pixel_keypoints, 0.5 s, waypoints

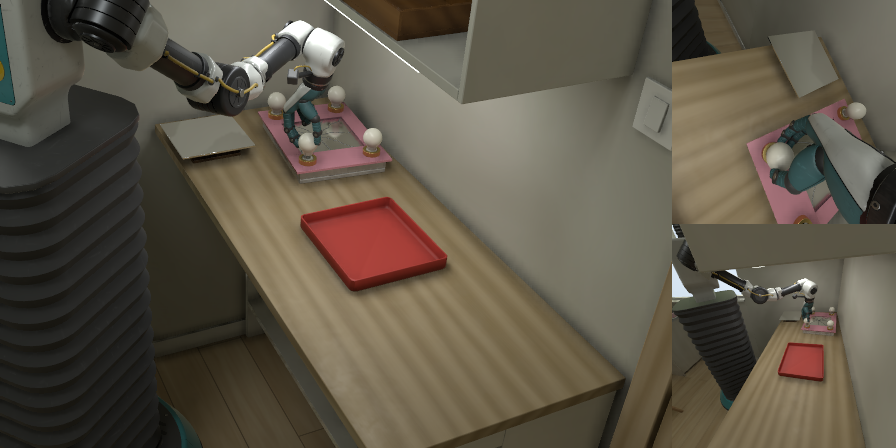R -64 -191 1976, 26 91 33, -77 -2 63, 35, tips 15 22 124, 24 73 125, 6 72 124, -10 42 56, -22 42 51. Base. Camera 1033, 6 -83 -55

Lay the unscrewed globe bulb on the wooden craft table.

R455297496478370502464373495t503524494i499487497m499490497r500500500l500500500 B500500500
